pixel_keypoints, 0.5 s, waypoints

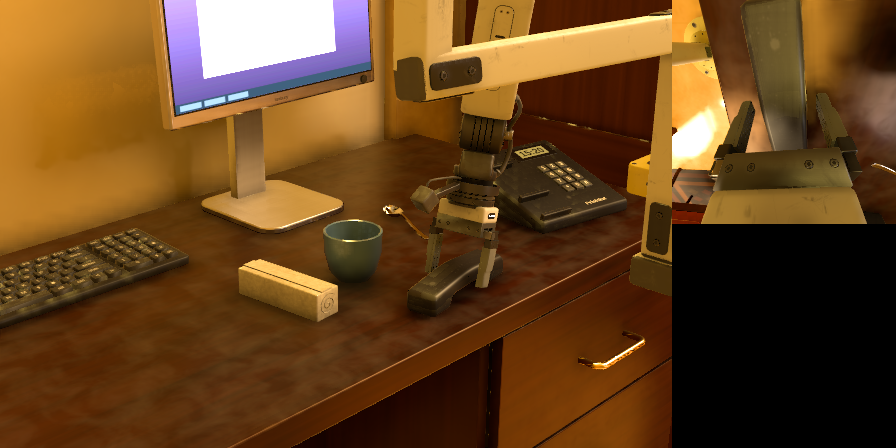R 161 63 1427, -16 98 14, -79 -21 57, 68. Camera 1352, -1 -93 -36

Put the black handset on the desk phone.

R635440501635579509604565493
